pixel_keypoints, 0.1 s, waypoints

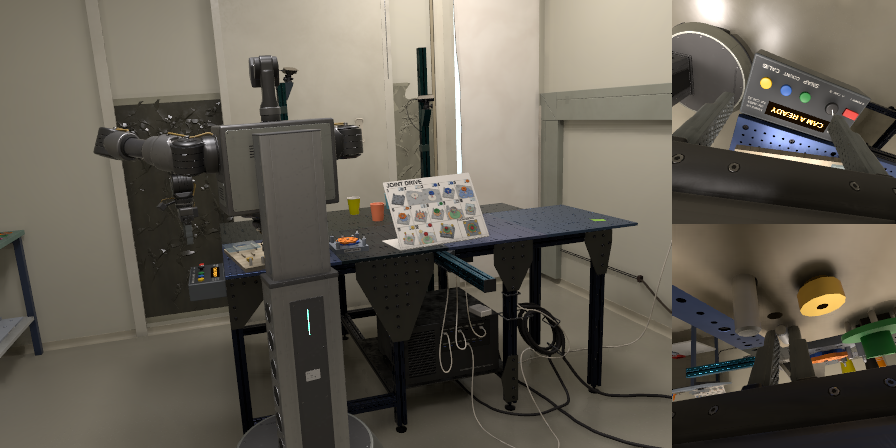R -127 112 2160, 72 60 35, -31 -18 94, 12. L -552 53 2020, 7 98 20, -36 -17 92, 102. Base. Camera 574, -7 -98 -20

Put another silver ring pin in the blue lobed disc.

R445514500468540502466539497 L349473500351515500355524500 B499500500
